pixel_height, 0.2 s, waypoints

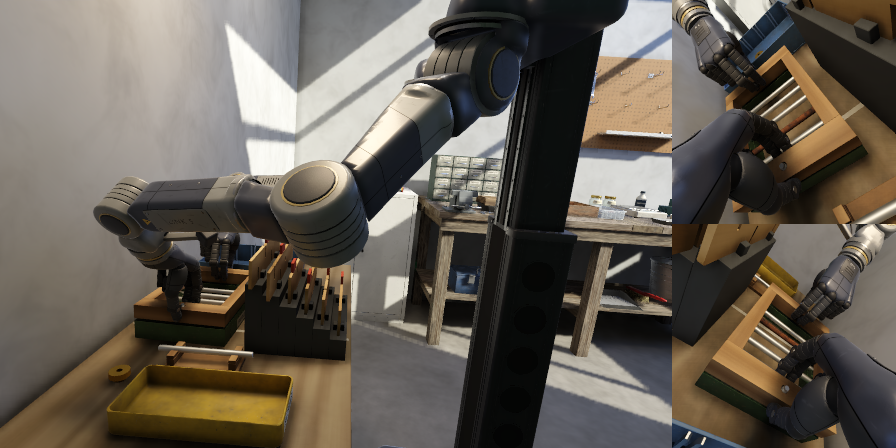R -246 310 820, -1 98 -17, -8 -18 -98, 25, tips 15 26 124, 24 66 125, 7 66 125, -10 41 61, -21 40 55. L -262 310 620, 0 100 0, -9 0 -100, 25, tips 15 -27 124, 24 -67 125, 6 -67 125, -10 -41 61, -21 -40 55. Base. Camera 369, 1 21 98, 100 -7 0

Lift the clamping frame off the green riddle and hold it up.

R223263080500500500485t502525492i498486496m499487495r500500498l500500499 L181297080500500500485t502478493i499511497m499513496r500500498l500500498
